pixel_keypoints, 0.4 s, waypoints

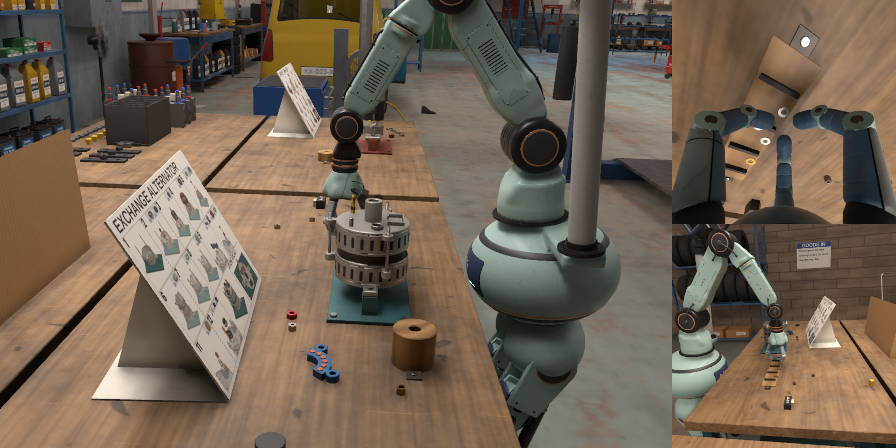R 14 20 1493, -4 95 32, -100 -6 5, 24, tips 0 -20 133, 17 10 133, -17 10 133. Base. Camera 536, 3 -95 -32

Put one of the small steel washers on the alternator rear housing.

R507455506515529506494528506t500500499i501500500m500500499
